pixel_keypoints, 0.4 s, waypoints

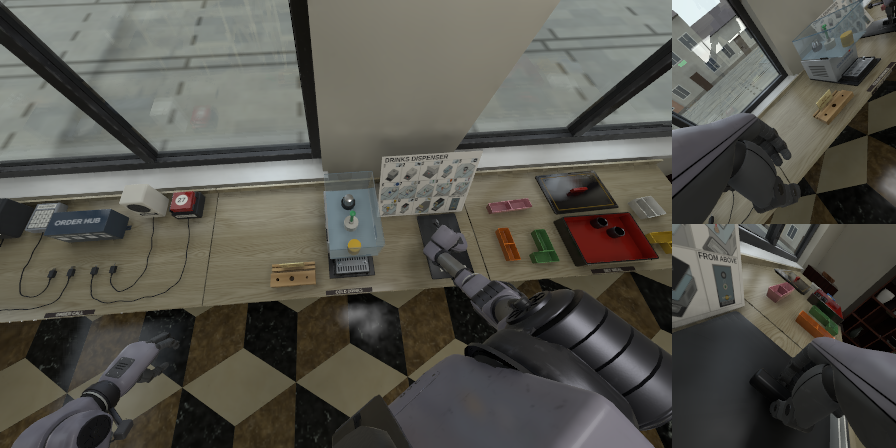R 502 92 1013, 0 39 92, 98 -17 7, 12, tips 15 31 124, 21 58 126, 5 57 125, -12 41 59, -27 37 54. L -452 354 603, -1 39 92, -18 90 -39, 32, tips 15 -23 125, 23 -70 125, 5 -70 125, -11 -40 66, -27 -38 60. Base. Camera 997, 0 -39 -92

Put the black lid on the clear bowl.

R625511474610527477613526476t504532486i498482492m500486493r500501498l500501497 L295706500327714497338676503t500500500i500500500m500500500r500500500l500500500 B500500500
